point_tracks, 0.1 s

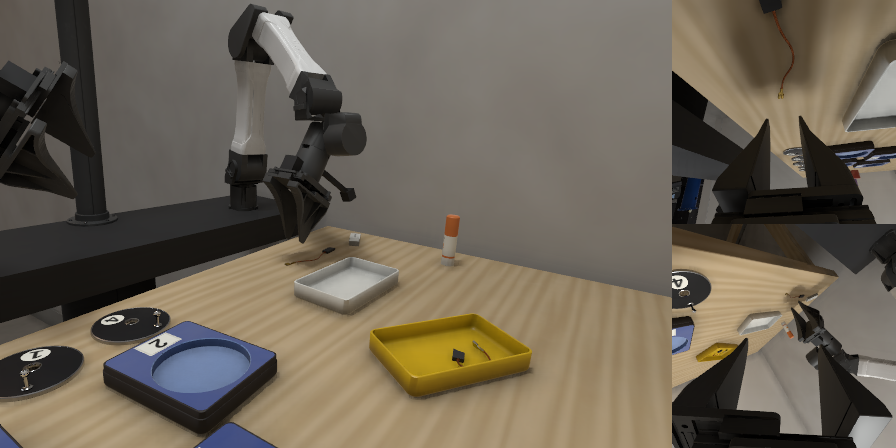R -337 -70 545, 67 43 61, -7 -77 63, 75. L -71 20 762, -37 90 -21, 78 19 -59, 31. Camera 269, 5 -97 -25
0: (-35.8, 114.7, 0.472)
1: (62.9, 196.1, 0.514)
2: (86.3, 145.5, 0.575)
10: (320.9, 175.7, 0.786)
11: (306.2, 236.8, 0.746)
12: (285.6, 231.0, 0.777)

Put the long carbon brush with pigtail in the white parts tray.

10: (320.3, 179.7, 0.787)
11: (305.7, 240.8, 0.747)
12: (285.2, 235.0, 0.778)
